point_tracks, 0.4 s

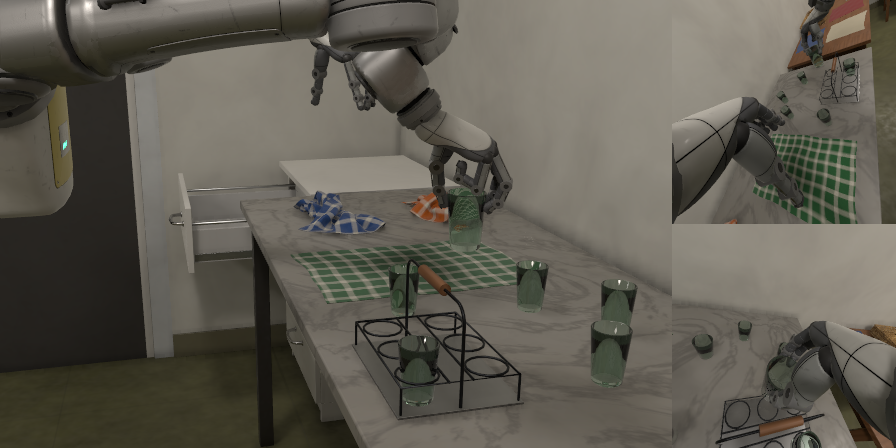R 194 -36 1098, 8 86 50, 96 7 -28, 48, tips 13 17 134, 25 81 135, 6 82 135, -11 47 60. L 3 -244 1481, 0 96 26, -82 -15 56, 104, tips 9 10 133, 25 -112 135, 6 -113 135, -11 -113 131. Base. Camera 1319, 0 -96 -26
0: (466.9, 122.7, 1.038)
1: (443.4, 197.0, 1.108)
2: (489.7, 199.8, 1.089)
3: (0.013, 0.017, 0.134)
4: (0.025, 0.081, 0.135)
5: (0.006, 0.082, 0.135)
6: (-0.011, 0.047, 0.060)
10: (336.5, 38.1, 1.449)
11: (311.8, 98.5, 1.515)
12: (362.7, 102.1, 1.446)
13: (0.009, 0.010, 0.133)
14: (0.025, -0.112, 0.135)
15: (0.006, -0.113, 0.135)
16: (-0.011, -0.113, 0.131)
base: (0.000, 0.000, 0.000)

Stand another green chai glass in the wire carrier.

0: (421.6, 123.9, 1.018)
1: (411.5, 199.6, 1.088)
2: (445.2, 203.9, 1.062)
3: (0.013, 0.035, 0.131)
4: (0.025, 0.073, 0.134)
5: (0.007, 0.073, 0.133)
10: (336.4, 38.0, 1.449)
11: (311.7, 98.5, 1.515)
12: (362.7, 102.1, 1.446)
